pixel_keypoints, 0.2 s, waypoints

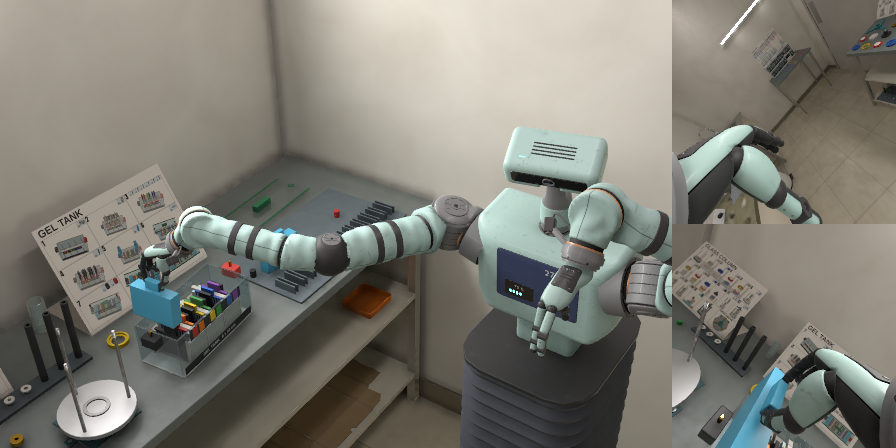R -413 130 1863, -17 88 44, -85 -36 39, 23, tips 12 14 104, 12 61 105, 6 38 53. L 337 169 1291, 4 84 54, 62 -44 64, 81, tips 13 10 103, 18 -89 104, 3 -90 105. Base. Camera 2203, -4 -84 -54

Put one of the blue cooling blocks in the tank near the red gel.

R321525504322598505312591502t502517497i502484496m500500500 L720566500727634500698684500 B500500500
